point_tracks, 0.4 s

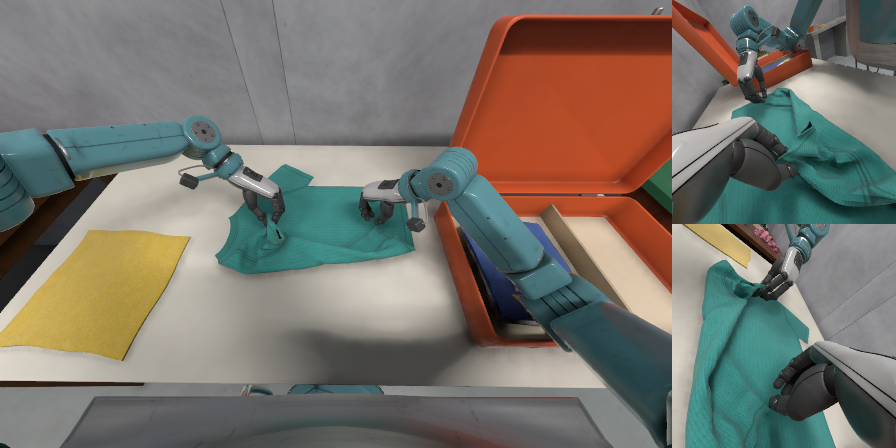R 93 -14 555, 0 57 82, -78 -52 36, 9, tips 15 35 124, 21 60 125, 4 58 125. L -167 -7 553, 0 80 60, -100 5 -7, 0, tips 17 -44 123, 21 -58 126, 4 -51 123. Base. Head 0 54. Camera 491, 0 -58 -81
0: (380.4, 182.4, 0.457)
1: (377.4, 220.3, 0.550)
2: (367.5, 214.3, 0.560)
3: (0.015, 0.035, 0.124)
4: (0.021, 0.060, 0.125)
5: (0.004, 0.058, 0.125)
10: (257.5, 174.8, 0.481)
11: (263.2, 220.2, 0.552)
12: (271.5, 219.8, 0.553)
13: (0.017, -0.044, 0.123)
14: (0.021, -0.058, 0.126)
15: (0.004, -0.051, 0.123)
base: (0.000, 0.000, 0.000)
head: (0.001, 0.951)

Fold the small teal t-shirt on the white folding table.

0: (381.2, 182.9, 0.458)
1: (376.4, 219.8, 0.552)
2: (369.6, 215.7, 0.560)
3: (0.018, 0.053, 0.116)
4: (0.020, 0.047, 0.120)
5: (0.004, 0.052, 0.122)
10: (258.3, 174.4, 0.481)
11: (263.8, 219.9, 0.552)
12: (272.1, 219.5, 0.554)
13: (0.022, -0.080, 0.101)
14: (0.019, -0.029, 0.111)
15: (0.005, -0.042, 0.118)
head: (-0.001, 0.950)
